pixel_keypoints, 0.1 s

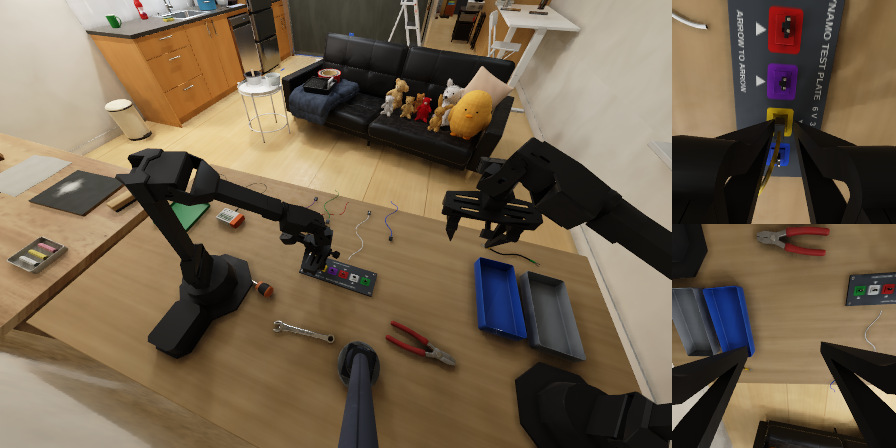R 283 31 474, 10 60 79, -94 -21 27, 66. L -49 134 716, -1 65 76, -33 71 -62, 17. Camera 663, 0 -63 -78

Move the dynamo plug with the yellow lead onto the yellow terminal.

R658462500654527500610514500 L482527501481569498487551506
